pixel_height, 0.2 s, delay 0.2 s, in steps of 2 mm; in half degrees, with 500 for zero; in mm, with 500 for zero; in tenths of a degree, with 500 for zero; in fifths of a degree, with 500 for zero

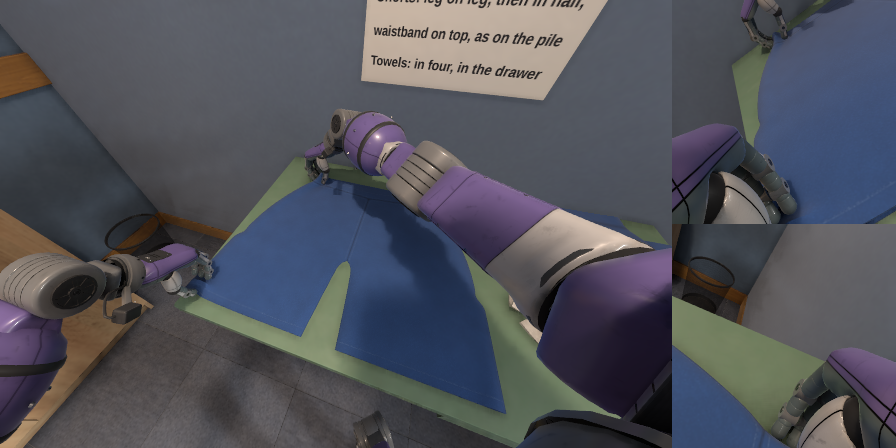R -57 449 591, 2 100 -1, -78 2 62, 24, tips 15 27 124, 21 66 125, 4 66 125, -12 66 122. L -298 449 226, 1 100 2, -32 2 -95, 25, tips 15 -26 124, 21 -67 125, 4 -67 125, -12 -65 122. Base. Head -26 49. Camera 1245, 0 75 66, 100 0 0

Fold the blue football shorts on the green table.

R319179396500500500488t500504500i500492500m500492500r500492500 L200280397500500500490t500496500i500505500m500506500r500508500 B500500500
